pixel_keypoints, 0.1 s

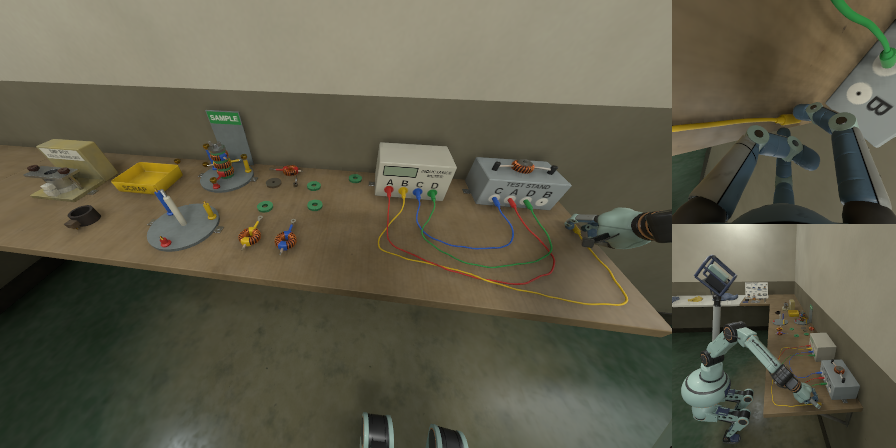R 670 19 617, 13 9 99, 14 -99 8, 31, tips 0 28 102, 18 10 147, -18 10 146. Base. Camera 1279, 0 -71 -70

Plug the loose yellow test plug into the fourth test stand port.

R790505504739522504740499503t500500500i500500500m500500500 B500500500
